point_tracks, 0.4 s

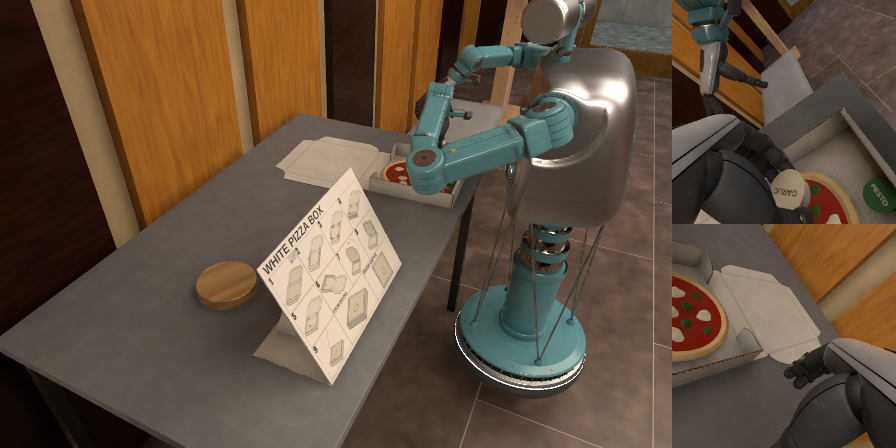R 353 -386 1794, 1 81 59, -100 2 -1, 96, tips 15 -12 123, 22 106 124, 4 106 126. L 323 -252 1579, 1 81 59, -21 58 -79, 32, tips 16 -24 124, 21 -71 125, 4 -72 125. Base. Camera 885, -2 -81 -59
0: (438.0, 81.5, 1.723)
1: (450.7, 114.0, 1.795)
2: (418.1, 114.7, 1.794)
3: (0.015, -0.012, 0.123)
4: (0.022, 0.106, 0.124)
5: (0.004, 0.106, 0.126)
10: (442.6, 106.0, 1.508)
11: (437.9, 146.1, 1.558)
12: (438.7, 138.6, 1.599)
13: (0.016, -0.024, 0.124)
14: (0.021, -0.071, 0.125)
15: (0.004, -0.072, 0.125)
base: (0.000, 0.000, 0.000)

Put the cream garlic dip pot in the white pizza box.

3: (0.015, -0.013, 0.123)
4: (0.022, 0.106, 0.125)
10: (456.0, 117.7, 1.581)
11: (450.2, 154.4, 1.637)
12: (452.4, 149.3, 1.665)
13: (0.017, -0.034, 0.122)
14: (0.021, -0.062, 0.123)
15: (0.004, -0.070, 0.124)
